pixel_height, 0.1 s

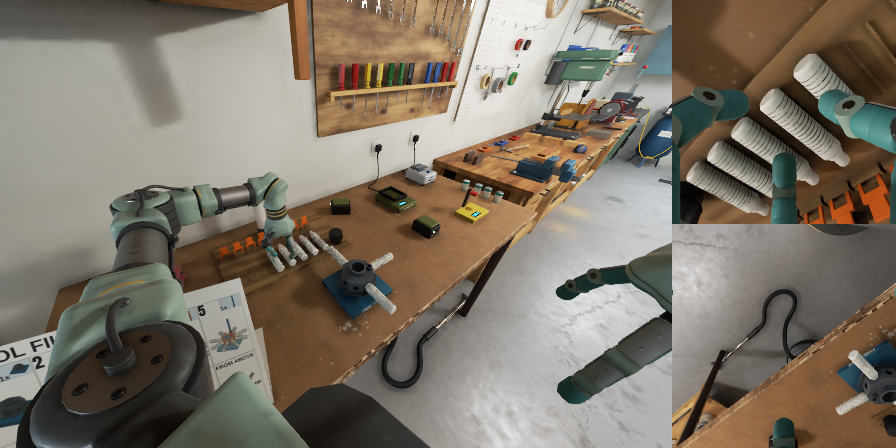R 301 253 109, 0 100 0, -79 0 62, 142, tips 0 -82 147, 71 41 147, -71 41 147. L -177 529 565, 1 100 1, -94 1 -33, 51, tips 0 34 147, 29 -17 147, -29 -16 147. Base. Head 38 36. Camera 627, 0 59 81, 100 0 0

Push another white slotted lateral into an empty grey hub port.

R620354374 L277250082499470501500t500500500i500501501m500500500 B500500500
